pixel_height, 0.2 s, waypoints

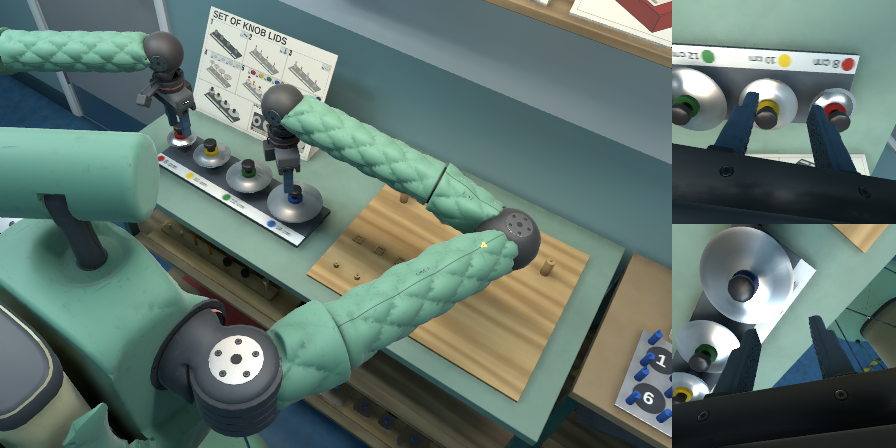R -76 930 895, 0 100 1, 23 1 -97, 46. L -347 936 1069, 0 100 0, -71 0 70, 46. Base. Camera 1124, 3 77 64, 100 -4 0

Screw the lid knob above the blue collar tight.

R284184186500490500500 L177128181500496500500 B500500500
